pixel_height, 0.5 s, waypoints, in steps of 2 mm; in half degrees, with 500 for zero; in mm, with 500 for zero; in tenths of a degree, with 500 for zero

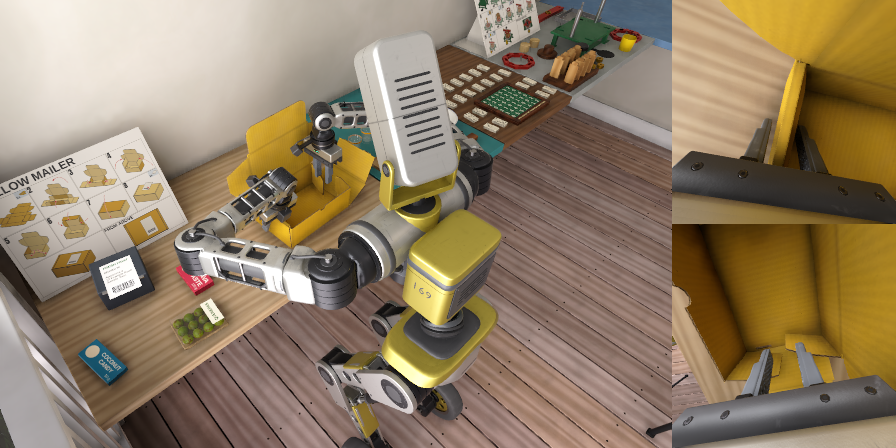R -48 905 1067, -1 100 2, -72 -2 69, 33. L -195 961 928, -25 94 24, 69 0 72, 34. Base. Camera 1773, -1 72 69, 100 1 0

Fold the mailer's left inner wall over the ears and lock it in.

R323177431498500498499 L269224404500500500472 B500500500
